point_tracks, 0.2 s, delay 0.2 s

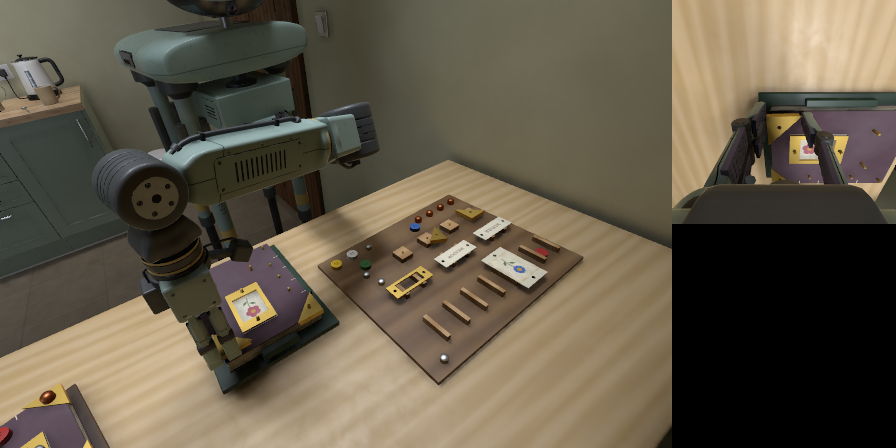R -170 162 481, 10 80 59, -54 -45 71, 45. Base. Camera 1324, -10 -81 -58
0: (185.2, 277.1, 0.410)
1: (222.2, 353.7, 0.458)
2: (208.9, 322.1, 0.504)
base: (0.000, 0.000, 0.000)

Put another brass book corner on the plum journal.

0: (185.7, 279.3, 0.412)
1: (222.0, 354.7, 0.460)
2: (209.8, 324.5, 0.504)
